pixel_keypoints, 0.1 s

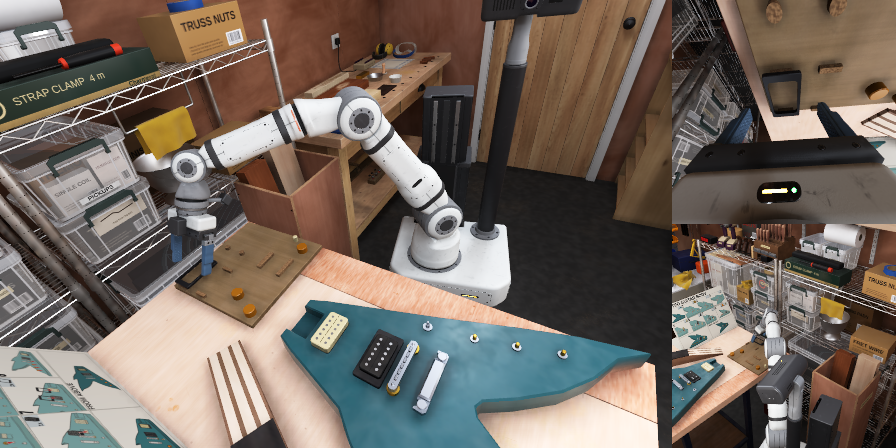R -335 90 787, -12 96 26, 85 23 -48, 95. Base. Camera 561, -13 -78 -61

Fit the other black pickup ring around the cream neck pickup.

R358490509347556499369570522
